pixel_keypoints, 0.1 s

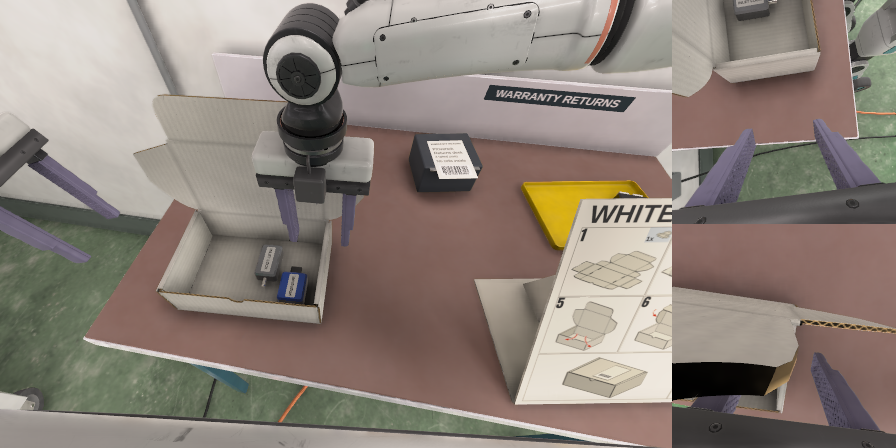R -25 15 460, -1 60 80, 99 9 -6, 67. L -367 13 457, 34 59 73, -10 80 -59, 70. Head 3 53. Camera 493, 0 -60 -80

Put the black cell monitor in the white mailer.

R523429499489511499549517497 L167428499240549500274477500 E500500
